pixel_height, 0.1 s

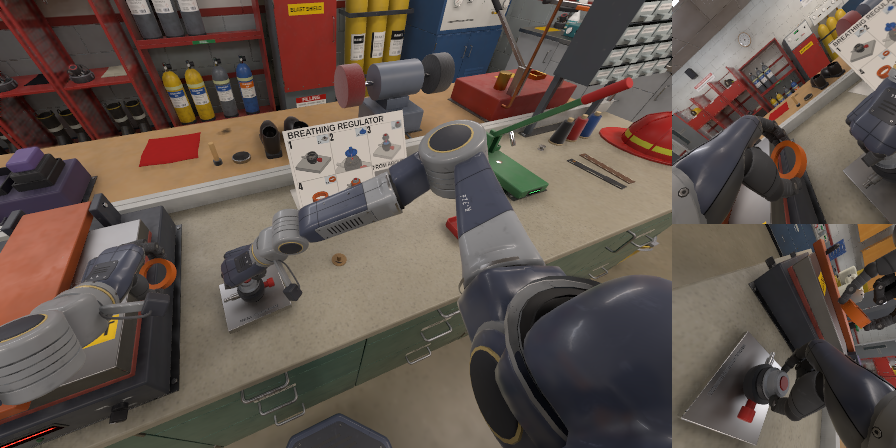R -216 560 331, -16 92 36, -92 0 -40, 24, tips 16 21 125, 15 74 125, 6 45 63, -10 43 56, -22 42 51. L -345 433 271, -8 91 40, 24 41 -88, 53, tips 15 -12 124, 24 -79 125, 6 -79 126, -10 -43 56, -22 -42 51. Base. Head -22 47. Camera 654, 0 73 68, 100 0 0

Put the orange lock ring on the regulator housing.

R245275113500500500505t500496500i500504500m500500500r500500500l501500500 L156272221500500500485t502480497i499509499m500511498r500501500l500500500 B500500500
